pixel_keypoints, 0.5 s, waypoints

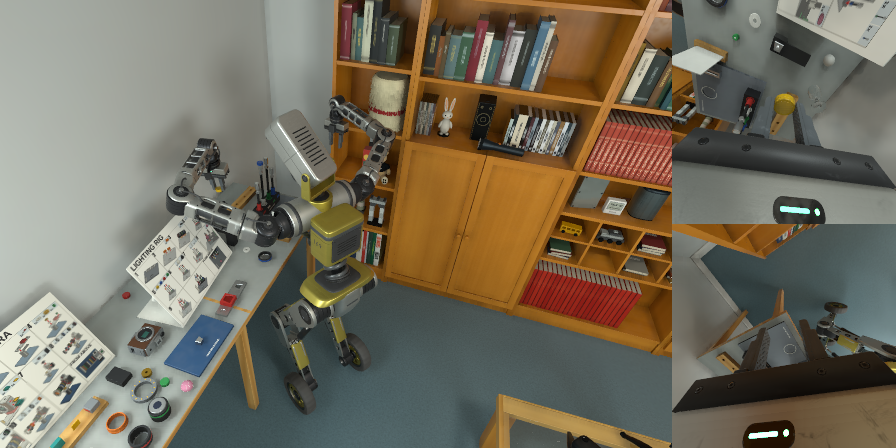R -1 -394 1970, -3 78 62, 82 38 -43, 42. L -491 -155 1675, 0 67 75, -99 -12 10, 27. Base. Camera 1227, 3 -78 -62

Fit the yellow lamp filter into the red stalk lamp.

R500345500 L408396575410428570414428572 B500500500
